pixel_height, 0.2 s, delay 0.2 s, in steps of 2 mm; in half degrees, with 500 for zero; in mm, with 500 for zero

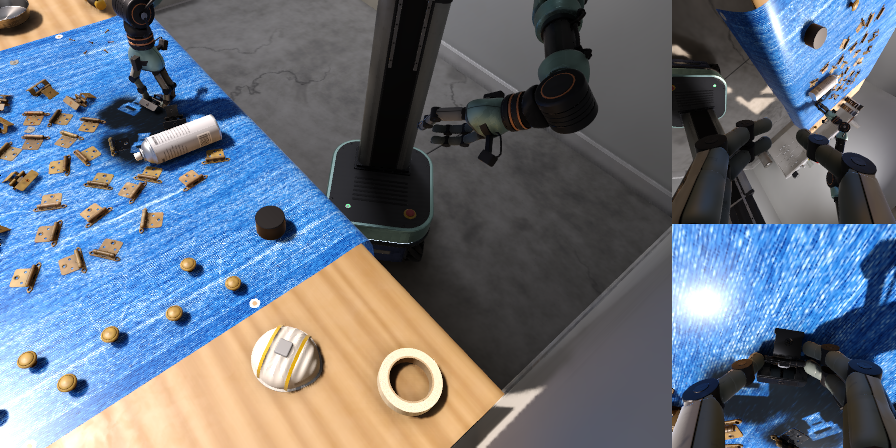R -439 799 982, -3 100 -8, 94 0 -34, 43, tips 0 -31 146, 12 28 147, -12 30 147. L 209 562 632, -64 64 42, -75 -63 -20, 26, tips 0 22 146, 12 -21 147, -12 -21 147. Camera 1598, 4 81 59, 100 -5 0

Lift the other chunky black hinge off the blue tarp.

R155096399500500500482t500508498i500496499m500493498 L432128518500500500499t500500500i500500500m500500500
